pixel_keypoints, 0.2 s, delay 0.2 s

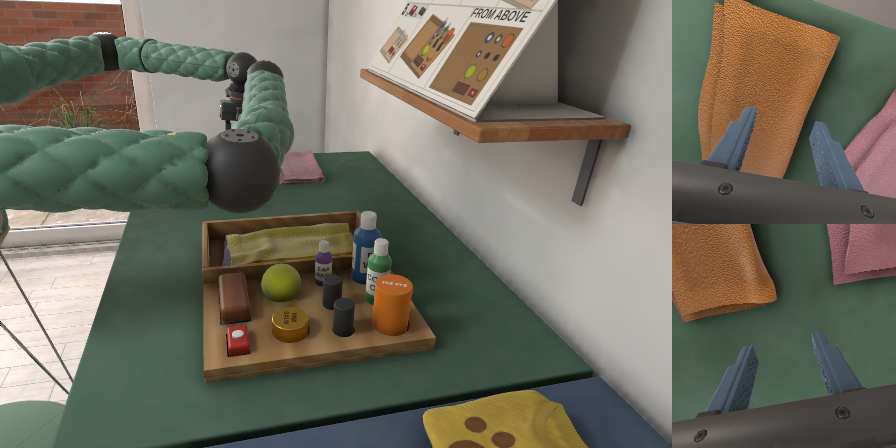R -192 -148 1170, -13 90 42, 96 0 29, 52. L -278 -228 1334, -14 91 40, 94 -1 35, 52. Base. Camera 460, 4 -90 -44

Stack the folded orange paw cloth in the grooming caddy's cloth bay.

R417341533400409532427411531 L405327537417388535389386537
